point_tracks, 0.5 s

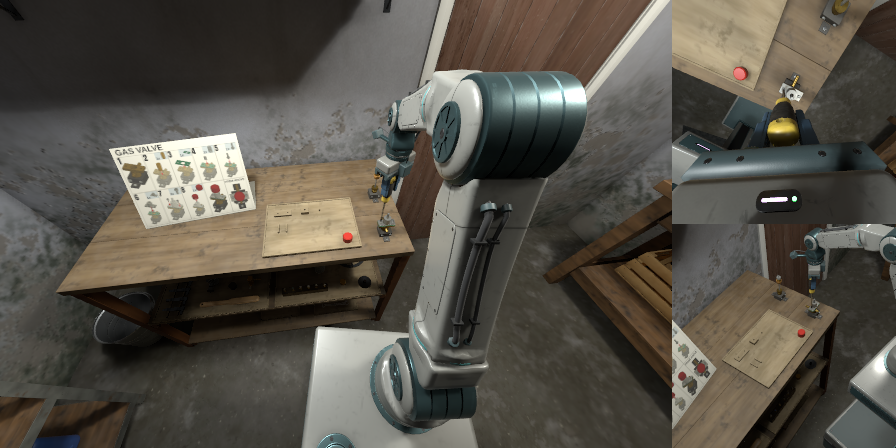R 166 -109 700, 0 65 76, 78 -47 40, 33. Camera 691, 0 -64 -77
0: (396.2, 154.5, 0.609)
1: (382.4, 191.8, 0.690)
2: (393.9, 184.9, 0.711)

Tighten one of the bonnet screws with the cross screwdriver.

0: (395.9, 153.8, 0.611)
1: (391.5, 191.9, 0.689)
2: (384.8, 183.3, 0.716)
